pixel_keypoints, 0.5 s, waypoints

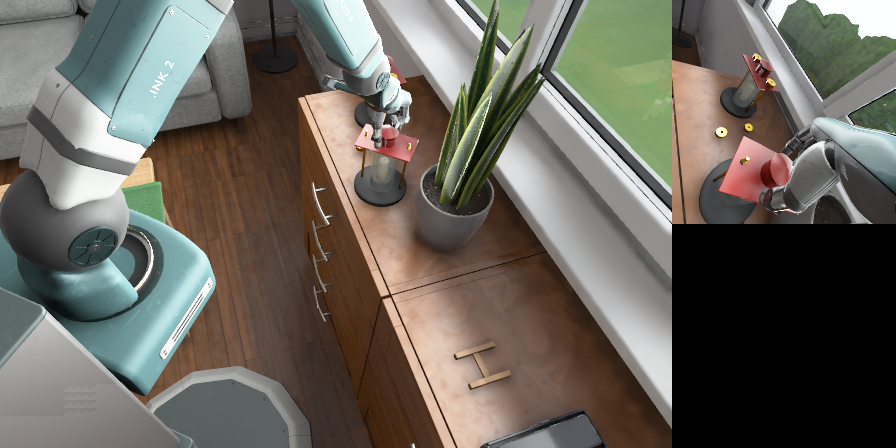R 109 -187 942, -1 63 78, 65 -59 48, 35, tips 16 12 124, 15 81 125, 7 44 74. Base. Camera 810, 3 -59 -80

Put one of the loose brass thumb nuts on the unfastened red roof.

R561242483545334483563314487t500500500i500501500m500500500
